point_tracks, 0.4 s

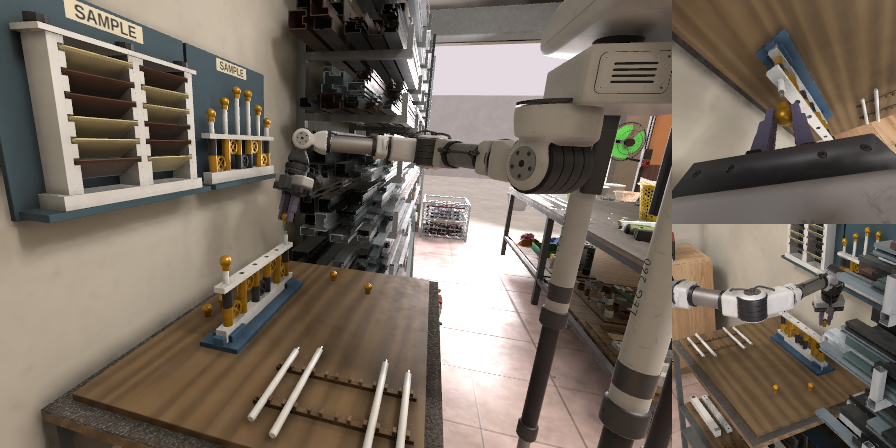R -144 -21 968, -23 97 -1, 79 18 -58, 21. Base. Camera 447, 4 -97 -24
0: (294.2, 175.0, 0.969)
1: (279.7, 214.6, 0.980)
2: (289.9, 216.9, 0.956)
base: (0.000, 0.000, 0.000)

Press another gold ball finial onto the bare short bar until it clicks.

0: (294.0, 181.1, 0.974)
1: (282.0, 221.0, 0.977)
2: (286.9, 222.2, 0.965)
